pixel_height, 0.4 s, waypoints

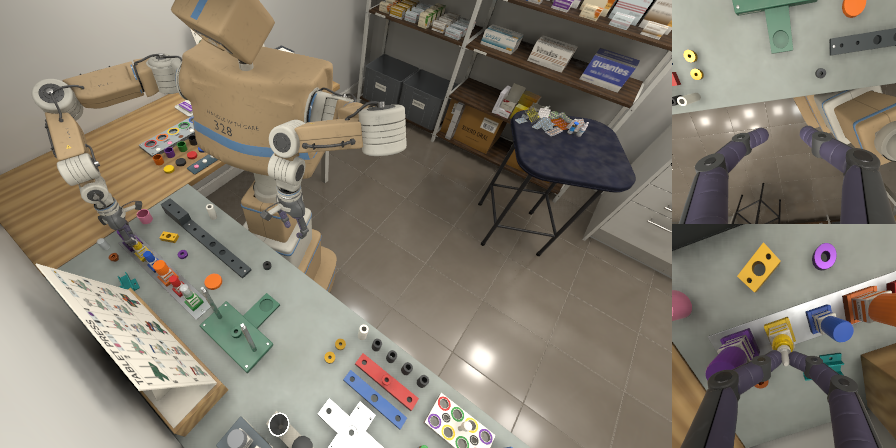R -654 973 649, 5 100 -6, 50 -8 -86, 4, tips 0 -9 146, 0 11 146. L -90 778 565, 0 100 0, -71 0 70, 32, tips 0 25 146, 0 -24 146. Base. Camera 1081, 3 80 60, 100 -4 0

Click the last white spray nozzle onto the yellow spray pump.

R131238107500500500498t500499500i500501500 L292228302500500500501t500499500i500501500 B500500500
